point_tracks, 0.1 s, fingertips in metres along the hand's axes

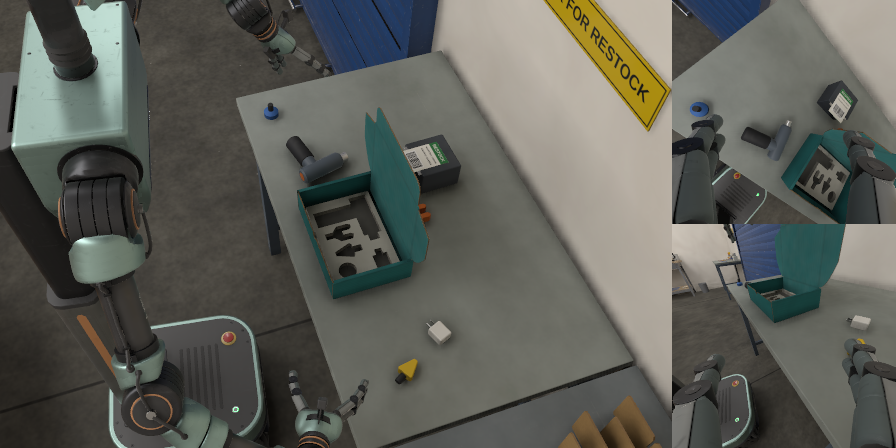R -16 328 1436, 16 -55 82, 98 16 -8, 126, tips 0 -75 146, 12 74 147, -12 74 147. L -84 -383 1723, 48 40 78, 77 23 -59, 126, tips 0 75 145, 12 -74 147, -12 -74 147. Base. Camera 1475, 0 -57 -82
0: (316.7, 428.4, 1.338)
1: (292.4, 376.1, 1.442)
2: (362.1, 388.5, 1.430)
3 thumb: (0.000, -0.075, 0.146)
4 index: (0.012, 0.074, 0.147)
5 middle: (-0.012, 0.074, 0.147)
10: (274.3, 38.7, 1.629)
11: (323.5, 70.9, 1.679)
12: (279.5, 65.2, 1.766)
13 thumb: (0.000, 0.075, 0.145)
14 index: (0.012, -0.074, 0.147)
15 middle: (-0.012, -0.074, 0.147)
base: (0.000, 0.000, 0.000)

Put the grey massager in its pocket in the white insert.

0: (316.7, 428.5, 1.337)
1: (292.4, 376.2, 1.442)
2: (362.1, 388.6, 1.430)
10: (273.7, 38.2, 1.634)
11: (324.3, 67.4, 1.685)
12: (278.7, 66.4, 1.770)
